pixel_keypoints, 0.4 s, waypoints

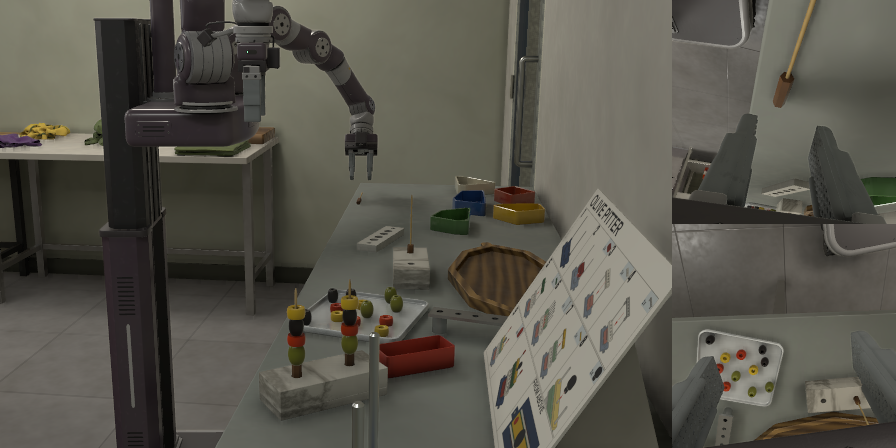R -146 -203 1449, 0 97 24, -1 -24 97, 94. L 71 -143 2317, -3 93 -37, 100 1 -6, 40. Base. Camera 1347, 0 -97 -24

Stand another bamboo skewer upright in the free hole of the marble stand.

R417231500 L525379504534434504513433505 B500500500
